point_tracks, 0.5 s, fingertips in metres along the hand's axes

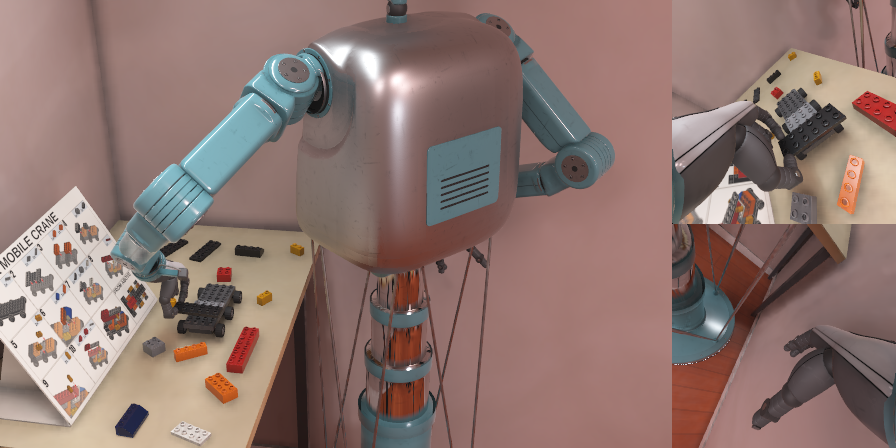R 300 98 2009, 42 83 37, -78 12 62, 96, tips 15 -12 123, 21 106 124, 4 106 125. L -317 172 1704, 6 90 44, -16 44 -88, 16, tips 18 -25 107, 19 -67 108, 7 -44 63. Base. Camera 982, -1 -89 -45
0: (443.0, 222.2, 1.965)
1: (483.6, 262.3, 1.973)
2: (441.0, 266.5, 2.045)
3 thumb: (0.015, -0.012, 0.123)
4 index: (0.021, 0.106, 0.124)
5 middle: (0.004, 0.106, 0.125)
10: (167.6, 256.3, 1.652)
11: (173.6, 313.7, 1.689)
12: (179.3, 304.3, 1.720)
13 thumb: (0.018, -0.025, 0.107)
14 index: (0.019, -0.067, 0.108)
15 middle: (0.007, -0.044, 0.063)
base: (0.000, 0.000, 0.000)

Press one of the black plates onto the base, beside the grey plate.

0: (443.1, 222.2, 1.965)
1: (483.7, 262.4, 1.973)
2: (441.1, 266.5, 2.045)
10: (170.3, 257.4, 1.665)
11: (177.4, 312.2, 1.709)
12: (180.7, 306.8, 1.727)
13 thumb: (0.018, -0.039, 0.101)
14 index: (0.020, -0.053, 0.101)
